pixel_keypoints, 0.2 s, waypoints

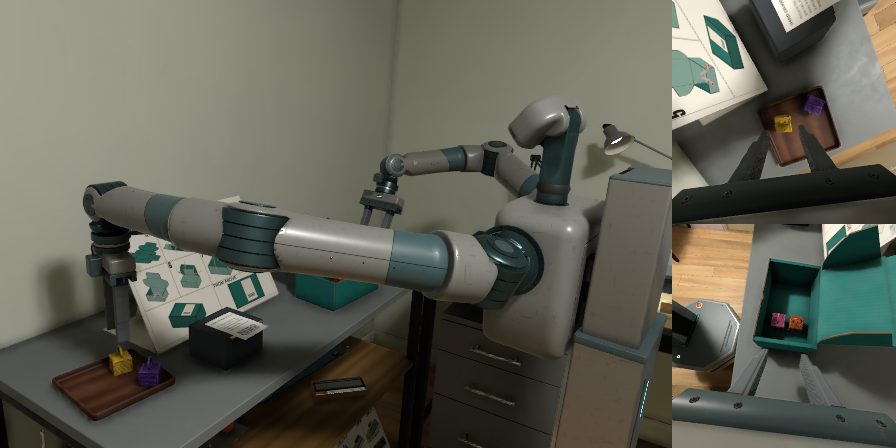R 99 66 1575, -31 95 -9, -79 -20 58, 59. L -431 208 1019, -5 96 26, 62 23 -75, 53. Camera 1369, 5 -96 -27

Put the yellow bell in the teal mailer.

R543475500 L280583506
